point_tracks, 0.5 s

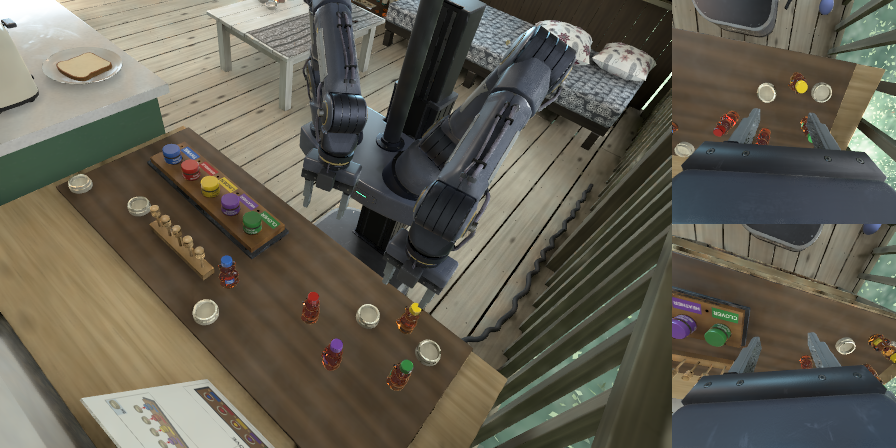R -27 -37 871, -19 73 66, 93 35 -12, 68. L 130 121 741, -11 62 78, 80 52 -30, 68. Base. Camera 1577, 13 -64 -75
0: (332.8, 160.3, 0.792)
1: (304.4, 199.0, 0.877)
2: (341.5, 212.9, 0.866)
10: (423.0, 251.5, 0.647)
11: (425.2, 301.8, 0.727)
12: (385.0, 274.7, 0.754)
base: (0.000, 0.000, 0.000)

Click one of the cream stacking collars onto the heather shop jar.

0: (369.0, 230.6, 0.772)
1: (335.8, 267.5, 0.848)
2: (375.7, 279.0, 0.844)
10: (490.1, 302.5, 0.602)
11: (487.2, 341.9, 0.692)
12: (439.6, 318.4, 0.710)
